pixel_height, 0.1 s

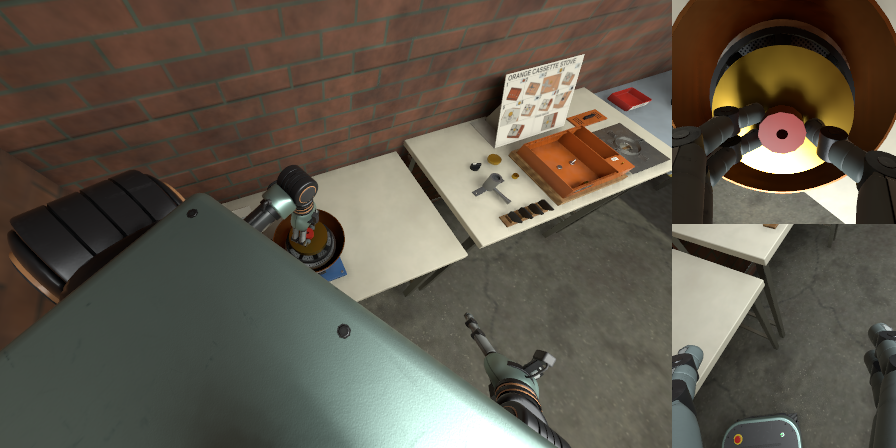R 359 604 39, 42 70 57, 77 6 -64, 126, tips 0 -75 145, 12 74 147, -12 74 147. L -85 683 348, 0 100 0, 43 0 90, 30, tips 0 24 145, 12 -23 146, -12 -23 146. Base. Camera 916, 0 87 49, 100 0 0

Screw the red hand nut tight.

R499341312500500500500t500500500i500500500m500500500 L307232234500455500506t500503500i500496500m500497500 B500500500
